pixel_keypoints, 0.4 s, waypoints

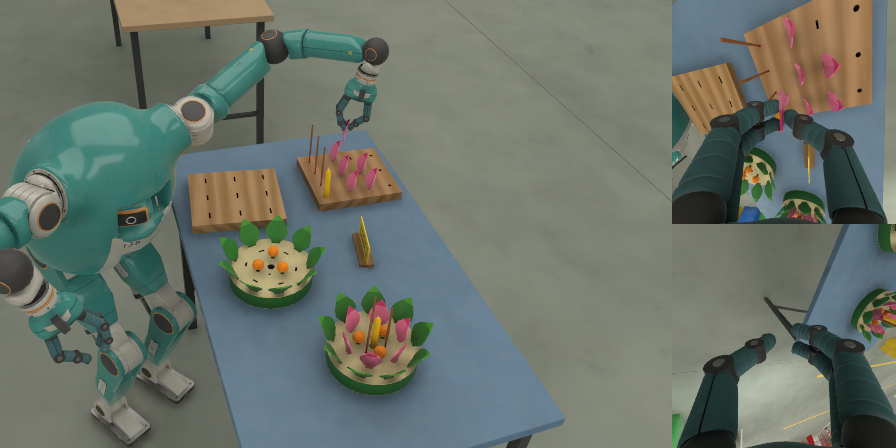R -443 229 1245, 33 66 68, 73 -63 26, 17, tips 0 -18 146, 12 16 146, -12 17 146. L 36 -283 1948, -29 74 61, 96 25 16, 0, tips 0 7 145, 12 -11 146, -12 -11 146. Base. Camera 2024, 8 -76 -65

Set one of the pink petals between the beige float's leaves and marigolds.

R218630500248697499267674501t500501500i500500500m500500500 L507335440497391444493388446t500492496i500507497m500507497 B500500500
